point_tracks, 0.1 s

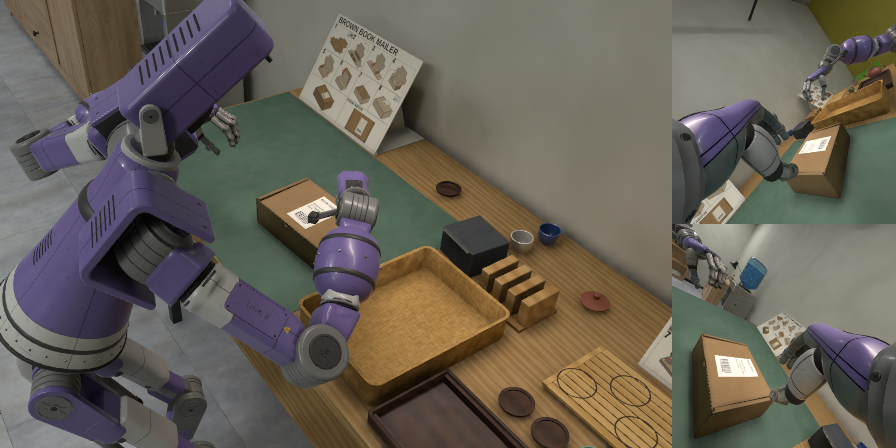R 20 -43 1529, -3 38 92, 2 -92 39, 41, tips 15 18 125, 21 74 126, 4 74 125, -12 75 121. L -270 -189 1701, 56 75 35, -78 33 54, 40, tips 15 -19 124, 21 -74 125, 4 -74 126, -12 -75 121. Base. Camera 1894, 4 -80 -60
0: (346.8, 178.4, 1.418)
1: (344.1, 215.8, 1.517)
2: (344.5, 190.2, 1.540)
3: (0.015, 0.018, 0.125)
4: (0.021, 0.074, 0.126)
5: (0.004, 0.074, 0.125)
6: (-0.012, 0.075, 0.121)
10: (191.5, 104.0, 1.659)
11: (214.3, 149.2, 1.717)
12: (231.6, 139.5, 1.685)
13: (0.015, -0.019, 0.124)
14: (0.021, -0.074, 0.125)
15: (0.004, -0.074, 0.126)
16: (-0.012, -0.075, 0.121)
base: (0.000, 0.000, 0.000)

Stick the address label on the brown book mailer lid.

done
